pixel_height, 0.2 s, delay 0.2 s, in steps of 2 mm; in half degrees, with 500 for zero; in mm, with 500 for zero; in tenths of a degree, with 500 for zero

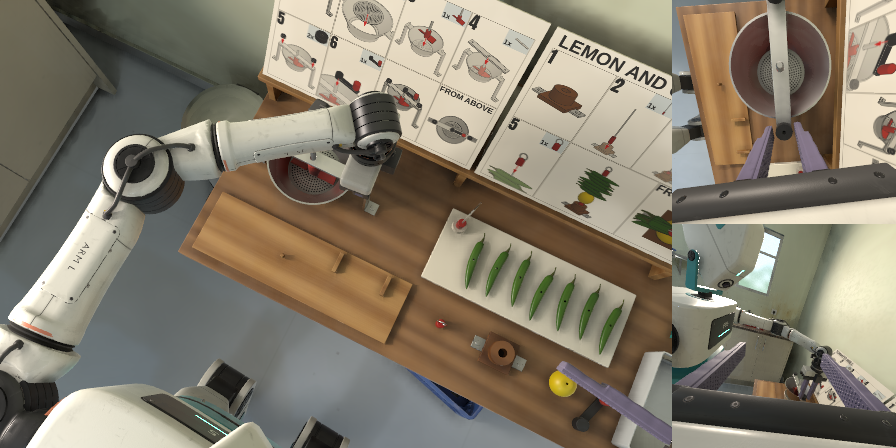R 204 650 -66, -81 7 59, 57 -16 81, 128. L 54 994 305, 0 100 0, 37 0 93, 35. Base. Camera 1915, 0 97 22, 100 0 0

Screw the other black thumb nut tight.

L364178461500500500465 B500500500
